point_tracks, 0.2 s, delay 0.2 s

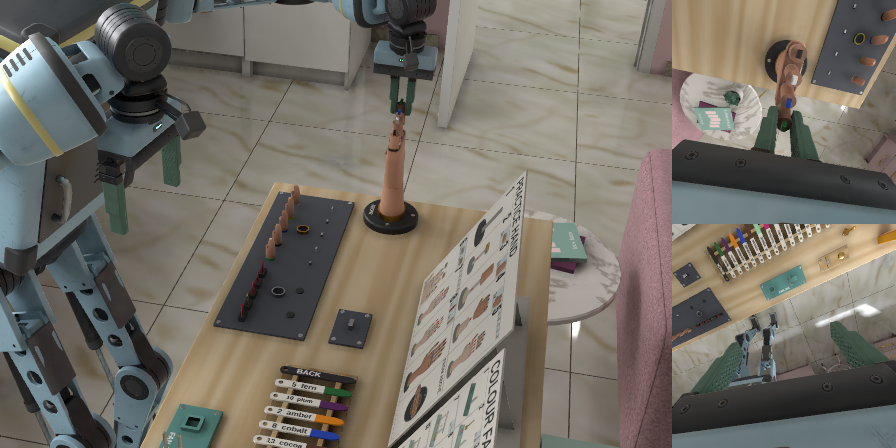R -234 -31 1230, -3 83 56, -39 50 -77, 110. L 124 -222 1892, -4 83 56, -98 -15 15, 16. Base. Camera 1100, 3 -83 -56
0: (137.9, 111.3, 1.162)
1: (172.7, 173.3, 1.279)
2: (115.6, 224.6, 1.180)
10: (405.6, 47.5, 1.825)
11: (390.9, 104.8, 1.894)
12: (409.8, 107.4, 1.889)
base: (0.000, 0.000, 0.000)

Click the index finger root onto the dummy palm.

0: (137.8, 111.2, 1.162)
1: (172.6, 173.2, 1.279)
2: (115.5, 224.5, 1.180)
10: (405.5, 49.8, 1.828)
11: (395.2, 107.5, 1.897)
12: (405.7, 108.9, 1.893)
